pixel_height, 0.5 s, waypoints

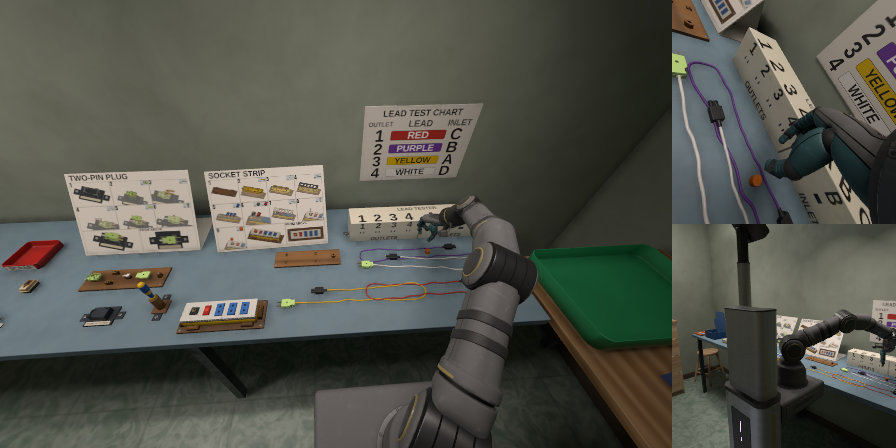R 313 628 620, 0 100 0, -48 0 88, 17, tips 12 19 104, 13 60 106, 5 37 62. Base. Camera 725, 0 68 73, 100 0 0

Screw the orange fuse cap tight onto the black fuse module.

R423234097500500500501t500500500i500500500m500500500 B502464500
